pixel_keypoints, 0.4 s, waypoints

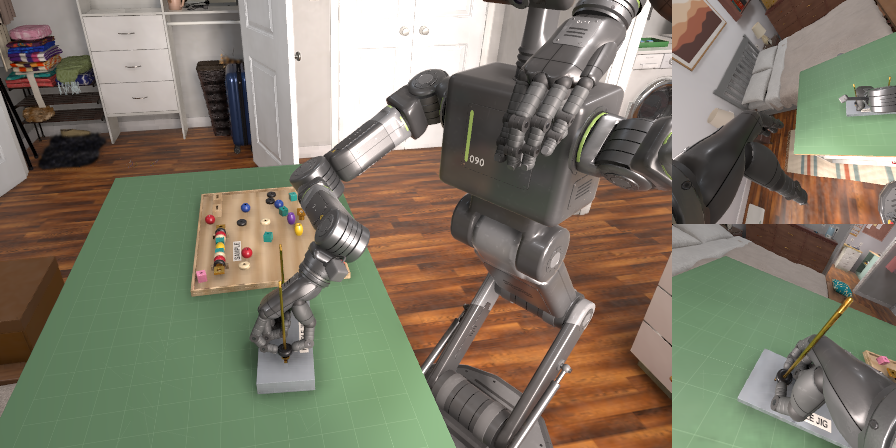R -87 218 818, 3 98 22, -100 5 -8, 12, tips 17 27 106, 17 64 108, 7 43 68, -10 41 61, -21 40 55. L 234 -97 568, 1 86 51, 77 -33 55, 96, tips 15 12 123, 21 -106 124, 4 -106 125, -13 -107 122, -28 -104 102. Base. Camera 643, 0 -86 -51

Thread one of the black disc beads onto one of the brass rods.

R444593503459693503438695502t500497500i499504500m500500500r500500500l500500500 L720214500 B500500500
